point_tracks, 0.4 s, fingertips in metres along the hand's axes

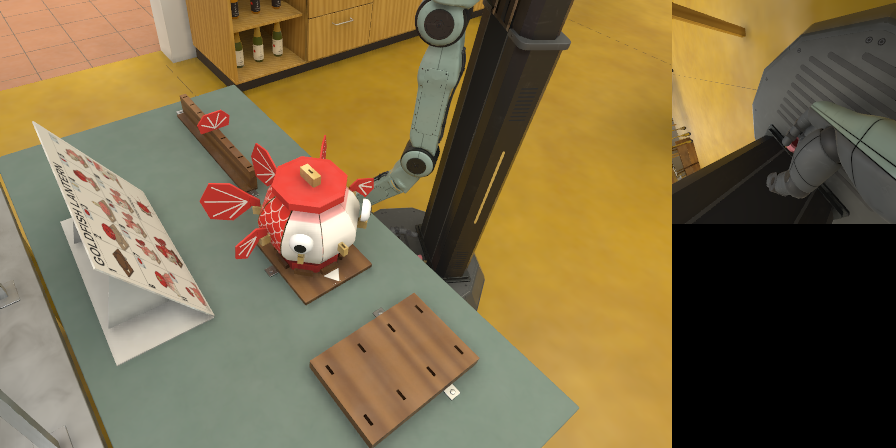R 264 73 1631, 100 8 -2, -7 94 33, 34, tips 19 20 149, 20 93 150, 8 53 89, -13 48 80. Base. Camera 1584, 6 -68 -73
0: (376.1, 241.0, 1.633)
1: (411.3, 236.6, 1.622)
2: (409.4, 250.9, 1.640)
3 thumb: (0.019, 0.020, 0.149)
4 index: (0.020, 0.093, 0.150)
5 middle: (0.008, 0.053, 0.089)
6 ring: (-0.013, 0.048, 0.080)
base: (0.000, 0.000, 0.000)

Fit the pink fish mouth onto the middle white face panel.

0: (377.2, 238.5, 1.621)
1: (411.5, 237.1, 1.637)
2: (408.9, 252.3, 1.634)
3 thumb: (0.019, 0.019, 0.149)
4 index: (0.019, 0.092, 0.150)
6 ring: (-0.013, 0.049, 0.080)
